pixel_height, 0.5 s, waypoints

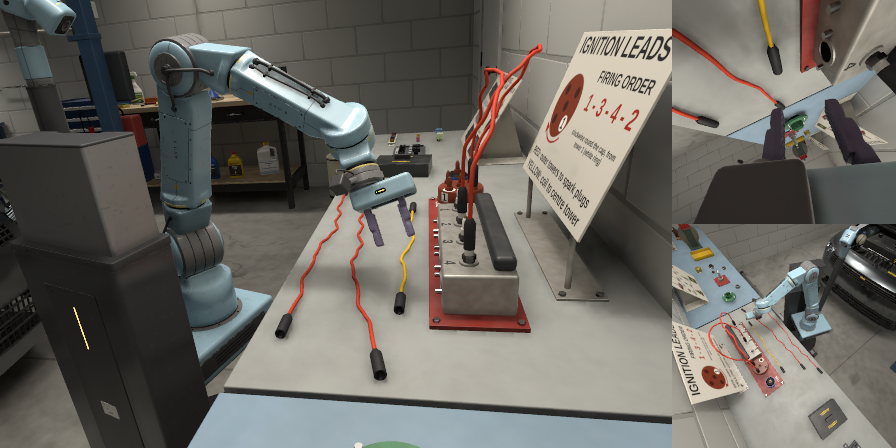R 49 297 675, 21 83 -52, 94 -32 -12, 41. Base. Camera 409, -3 37 93, 100 9 0

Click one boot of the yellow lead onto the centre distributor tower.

R373255080471460535500 B500500500
